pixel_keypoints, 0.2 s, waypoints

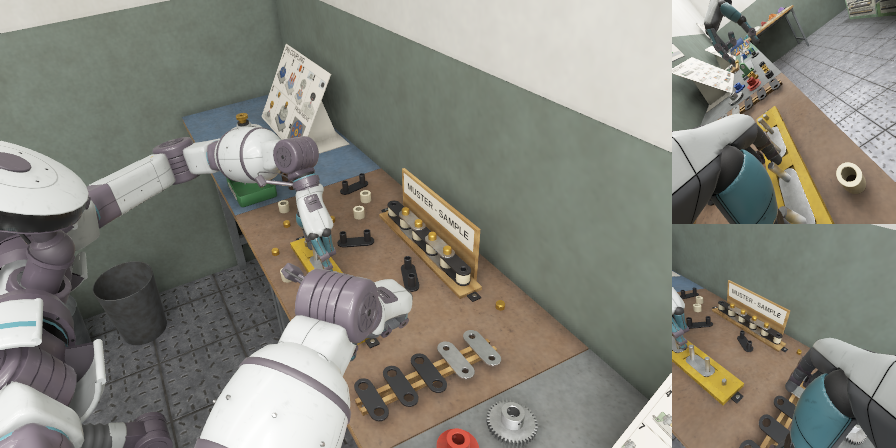R 63 188 879, -6 68 73, 77 -43 47, 54, tips 22 7 153, 21 108 155, 9 54 93. L -39 78 1266, 13 80 58, -40 -50 77, 62, tips 21 -2 153, 21 -114 155, 9 -55 90. Base. Camera 1693, -10 -81 -58

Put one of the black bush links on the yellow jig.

R545603500521681502551649499t500500500m500500500 L474482495476527498489556493t500501500i500500500m500500502 B500501500
